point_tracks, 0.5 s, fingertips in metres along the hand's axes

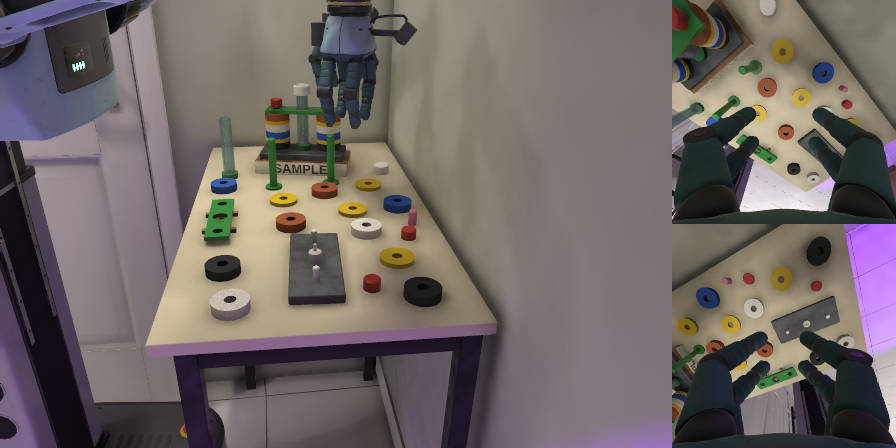R 17 -160 763, 0 90 43, -32 41 -86, 33, tips 19 -25 131, 19 24 131, -19 24 131, -19 -24 131. L 13 -256 961, 0 90 43, 75 29 -59, 58, tips 19 37 131, 19 -37 131, -19 -37 131, -19 37 131. Base. Camera 424, 0 -90 -44
0: (348.3, 24.1, 0.711)
1: (352.2, 108.3, 0.786)
2: (341.4, 116.6, 0.741)
3 thumb: (0.019, -0.025, 0.131)
4 index: (0.019, 0.024, 0.131)
5 middle: (-0.019, 0.024, 0.131)
6 ring: (-0.019, -0.024, 0.131)
10: (343.0, 12.3, 0.909)
11: (359.0, 85.8, 0.938)
12: (326.3, 80.2, 0.984)
13 thumb: (0.019, 0.037, 0.131)
14 index: (0.019, -0.037, 0.131)
15 middle: (-0.019, -0.037, 0.131)
16 ring: (-0.019, 0.037, 0.131)
base: (0.000, 0.000, 0.000)

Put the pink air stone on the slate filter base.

0: (346.2, 23.4, 0.706)
1: (350.5, 108.0, 0.781)
2: (339.5, 116.5, 0.736)
4 index: (0.019, 0.025, 0.131)
5 middle: (-0.019, 0.025, 0.131)
6 ring: (-0.019, -0.025, 0.131)
10: (341.2, 11.0, 0.903)
11: (357.6, 85.0, 0.933)
12: (324.6, 79.3, 0.979)
13 thumb: (0.019, 0.038, 0.131)
base: (0.016, 0.024, -0.022)
